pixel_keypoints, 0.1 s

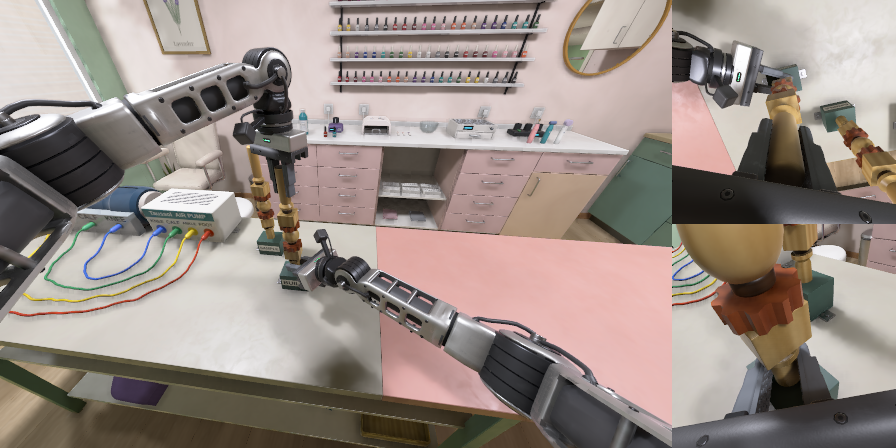R -113 110 616, -71 2 70, 62 -46 64, 24. L -112 -76 483, 0 82 58, -84 -32 45, 25. Base. Head 6 36. Camera 524, 0 -81 -58

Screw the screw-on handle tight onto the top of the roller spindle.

R488566500455561513461555488 L439358500438441505457451495 B500500500
